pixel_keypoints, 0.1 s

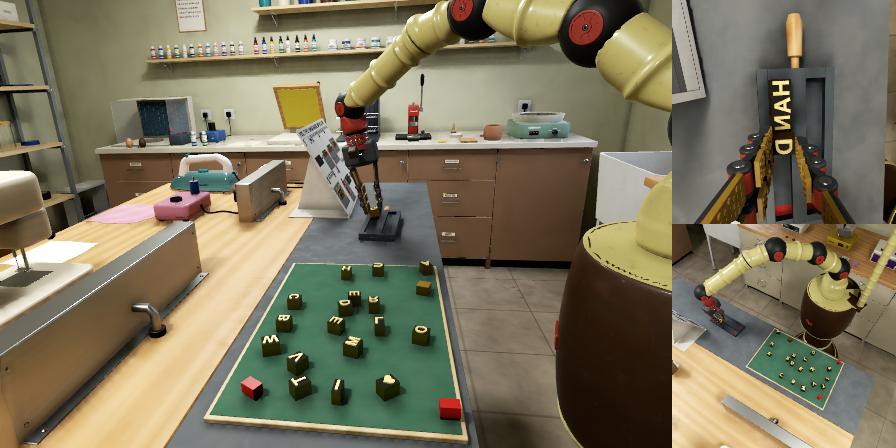R 104 -55 1219, 24 94 26, 95 -17 -27, 23. Base. Camera 400, -4 -95 -32

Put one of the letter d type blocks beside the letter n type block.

R526411502529474501541471503 B500500500
